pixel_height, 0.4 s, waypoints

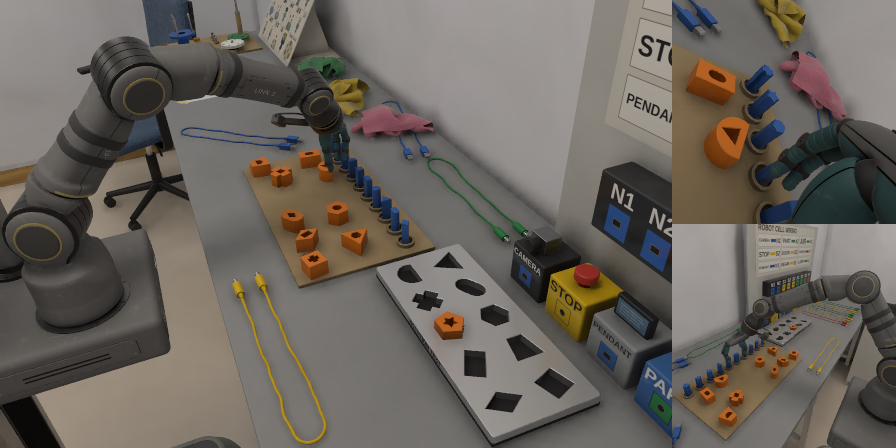R -41 549 1033, 0 100 -1, 38 0 92, 38, tips 13 14 104, 20 64 106, 5 65 105. Base. Camera 635, -4 56 82, 100 7 0

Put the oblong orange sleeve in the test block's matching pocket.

R306136081500433501499t500500500i500500500m500500500 B500500500
